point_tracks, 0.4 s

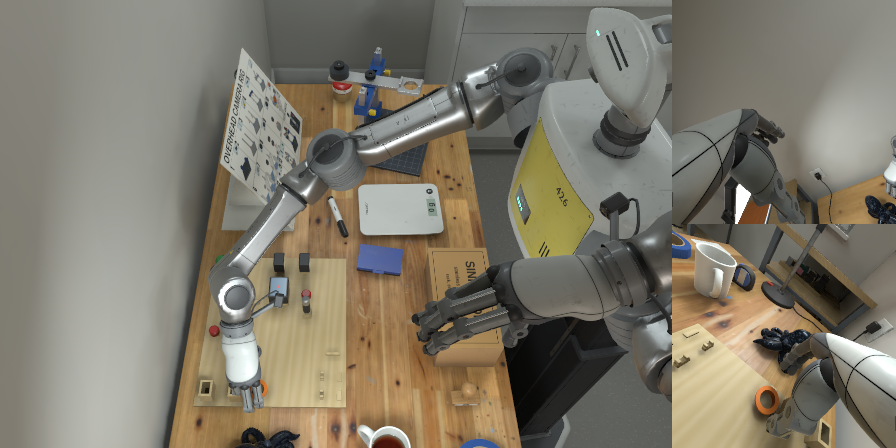R -171 335 1196, 0 59 81, 10 80 -59, 70, tips 12 8 134, 25 94 136, 7 93 135, -11 44 71. L 147 114 623, -47 60 64, 86 17 48, 104, tips 9 10 133, 25 -112 135, 6 -113 135, -11 -113 131. Base. Camera 1229, 0 -59 -81
0: (246.4, 359.6, 1.100)
1: (253.4, 362.0, 1.223)
2: (254.2, 403.5, 1.170)
3: (0.012, 0.008, 0.134)
4: (0.025, 0.094, 0.136)
5: (0.007, 0.093, 0.135)
6: (-0.011, 0.044, 0.071)
10: (547.3, 266.0, 0.546)
11: (509.4, 331.2, 0.653)
12: (424.8, 322.4, 0.593)
13: (0.009, 0.010, 0.133)
14: (0.025, -0.112, 0.135)
15: (0.006, -0.113, 0.135)
16: (-0.011, -0.113, 0.131)
base: (0.000, 0.000, 0.000)

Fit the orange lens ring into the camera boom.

0: (248.5, 364.6, 1.124)
1: (255.2, 369.5, 1.243)
2: (255.9, 404.2, 1.198)
3: (0.013, 0.014, 0.134)
4: (0.025, 0.087, 0.136)
5: (0.007, 0.085, 0.135)
6: (-0.011, 0.044, 0.072)
10: (547.3, 265.2, 0.547)
11: (509.4, 330.6, 0.653)
12: (424.8, 321.6, 0.594)
